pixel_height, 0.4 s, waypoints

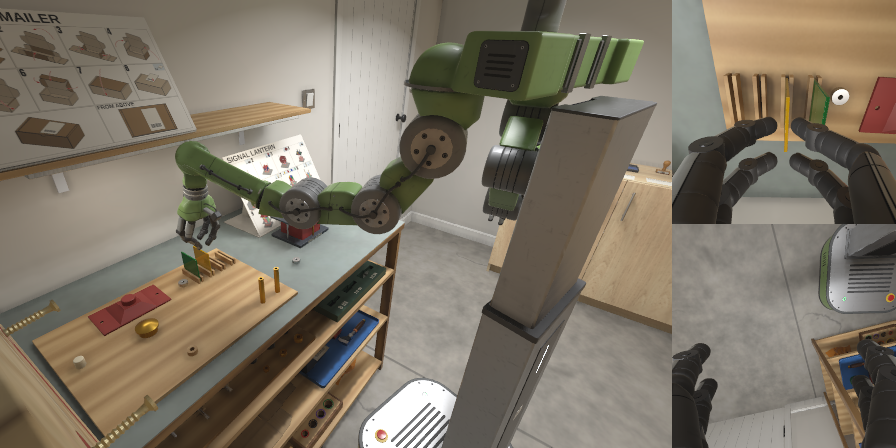R 634 545 1116, 0 100 0, -76 0 -65, 126, tips 18 -74 147, 18 74 147, -18 74 147, -18 -74 147. L -373 519 838, -13 99 9, -59 0 -81, 12, tips 19 13 146, 18 -14 146, -18 -14 146, -18 13 146. Base. Camera 635, 1 48 88, 100 -3 0

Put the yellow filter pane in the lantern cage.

R505213090501500501500i500500500m500500500 L200249085500500500501t500500500i500500500m500500500r500500500 B500500500
